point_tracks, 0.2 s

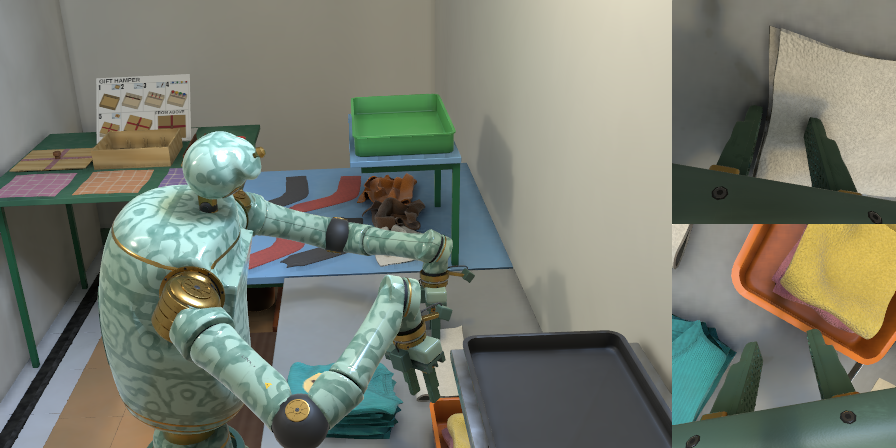R 167 316 1501, 26 88 39, 67 12 -73, 40. L 239 258 1917, 5 96 28, -2 28 -96, 37. Base. Camera 1027, -5 -92 -40
0: (408.6, 337.9, 1.453)
1: (411.4, 385.8, 1.522)
2: (435.1, 394.5, 1.479)
10: (433.4, 283.2, 1.884)
11: (435.1, 334.6, 1.890)
12: (432.7, 324.9, 1.945)
base: (0.000, 0.000, 0.000)

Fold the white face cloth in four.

0: (408.7, 337.9, 1.453)
1: (411.5, 385.8, 1.522)
2: (435.1, 394.6, 1.479)
10: (433.5, 284.6, 1.881)
11: (434.9, 335.3, 1.891)
12: (432.9, 327.0, 1.938)
